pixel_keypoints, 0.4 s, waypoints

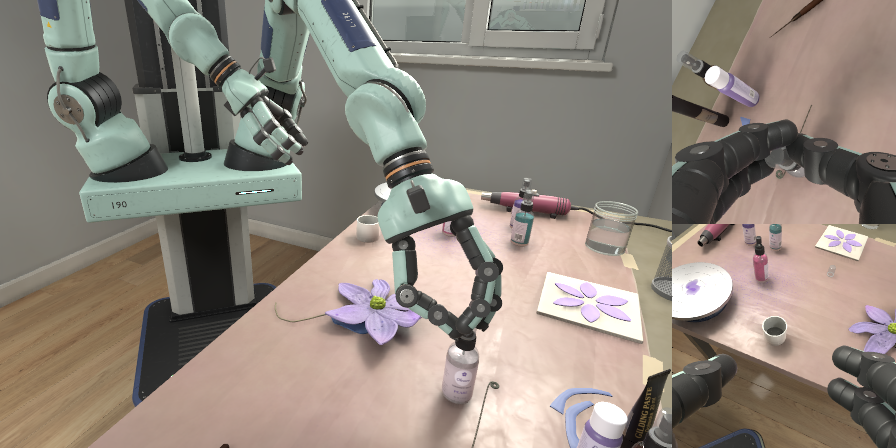R -86 -164 889, 68 70 22, -12 40 -91, 79, tips 0 -52 176, 15 50 178, -15 50 178. L 150 112 509, 31 93 -18, -93 34 14, 0, tips 0 13 175, 15 2 173, -15 -19 178. Camera 1180, 1 -91 -41

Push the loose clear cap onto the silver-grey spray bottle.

R417315499464372503453391497t500500500i500500500m500501500 L590502502617647505634639505t500488496i500503499m500519492
